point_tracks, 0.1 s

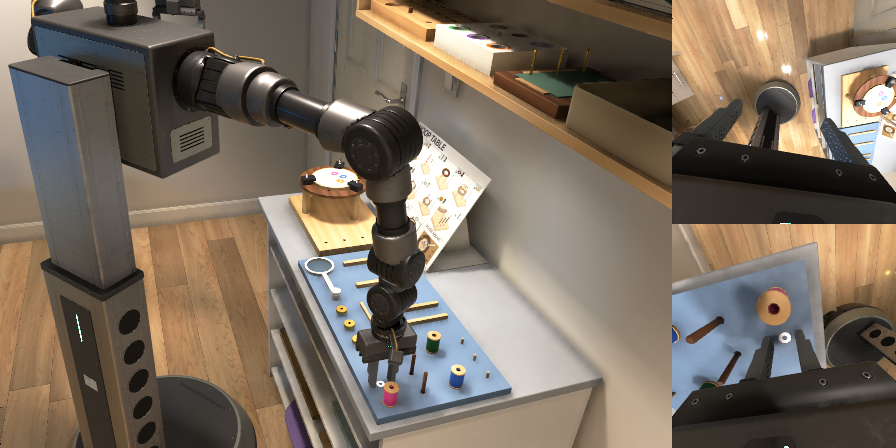R 94 316 1254, -5 86 50, -95 12 -30, 31. L -430 -508 1699, -5 86 50, 99 11 -9, 110. Base. Camera 930, 5 -86 -50
0: (386.5, 331.9, 1.194)
1: (392.2, 375.1, 1.262)
2: (369.3, 379.8, 1.246)
10: (176.2, -6.1, 1.639)
11: (202.5, 41.4, 1.693)
12: (157.2, 37.6, 1.706)
base: (0.000, 0.000, 0.000)

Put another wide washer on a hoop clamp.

0: (385.7, 333.9, 1.196)
1: (391.7, 376.9, 1.263)
2: (368.8, 381.7, 1.248)
10: (175.5, -6.1, 1.639)
11: (202.0, 41.4, 1.693)
12: (156.6, 37.7, 1.705)
